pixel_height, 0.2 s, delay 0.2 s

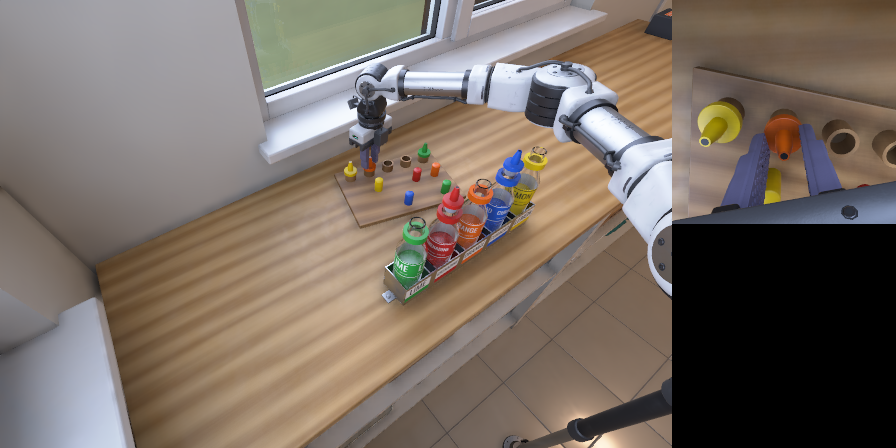R 66 602 740, 0 100 0, 73 0 69, 27. Base. Camera 661, -3 76 65, 100 4 0

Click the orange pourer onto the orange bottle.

R369161054500500500473 B500500500
